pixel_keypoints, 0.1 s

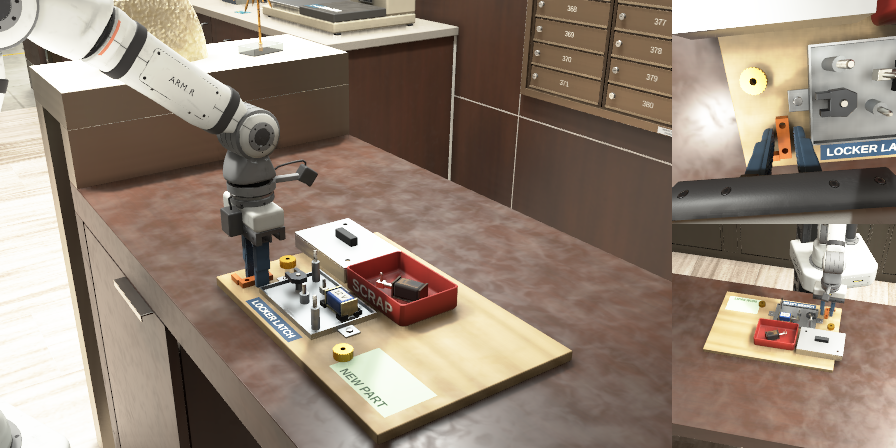R -118 76 1147, 2 92 40, 52 33 -79, 22. Camera 560, -2 -91 -40

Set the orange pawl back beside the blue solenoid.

R416463500418569493424578508
